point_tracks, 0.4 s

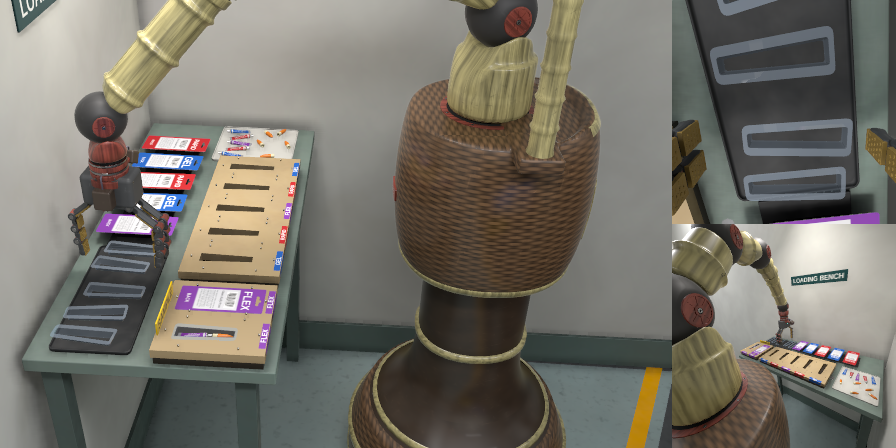R -384 60 1413, -2 84 55, -99 -10 11, 132. Camera 871, 3 -84 -54
0: (113.4, 199.5, 1.348)
1: (163.0, 260.5, 1.405)
2: (82.3, 251.9, 1.422)

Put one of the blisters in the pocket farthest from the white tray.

0: (110.3, 200.2, 1.363)
1: (159.1, 260.8, 1.420)
2: (79.3, 251.9, 1.437)
